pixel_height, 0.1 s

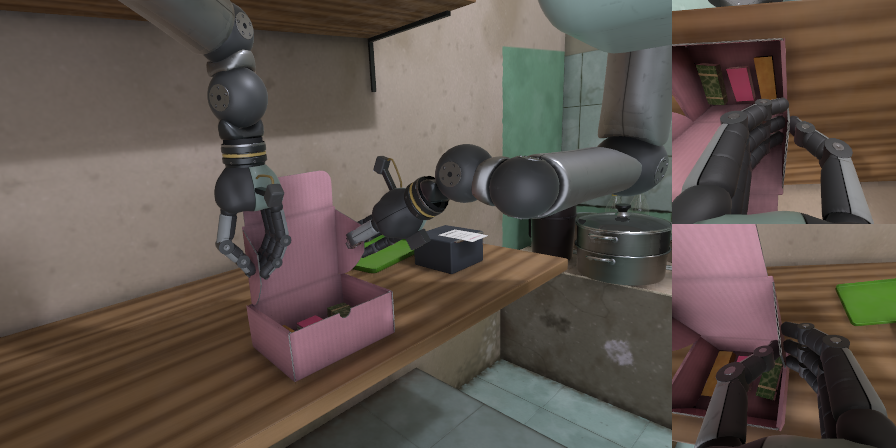R 20 189 674, -62 50 60, 70 2 71, 0, tips 0 -9 144, 23 5 145, 0 6 147, -23 7 146. L -134 179 564, -5 100 6, -87 -1 -49, 0, tips 0 10 145, 23 -4 146, 0 -5 146, -23 -5 146. Base. Camera 332, -2 22 97, 100 9 0

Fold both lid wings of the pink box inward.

R357245137510519509500t500508496i500497499m500494497r500495498 L263267147511482506500t500491496i500503498m500504498r500505498 B500500500
